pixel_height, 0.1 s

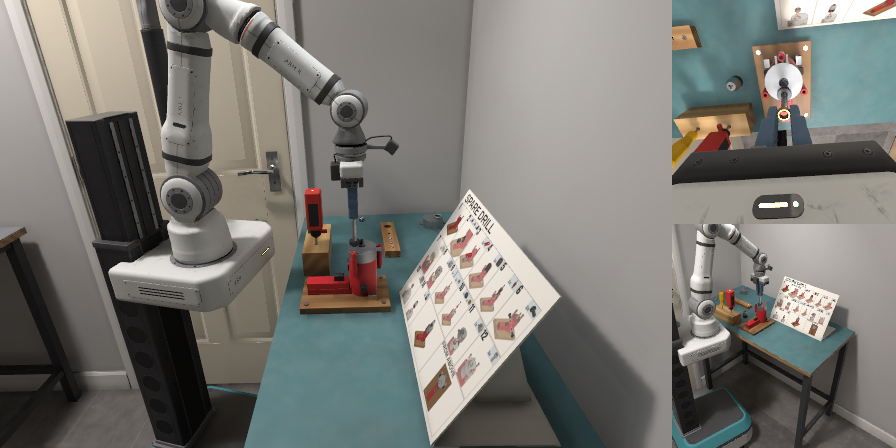R 21 339 855, 0 100 0, -3 0 -100, 15. Camera 564, -2 39 92, 100 5 0

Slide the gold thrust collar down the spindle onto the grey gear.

R352213220500500500494
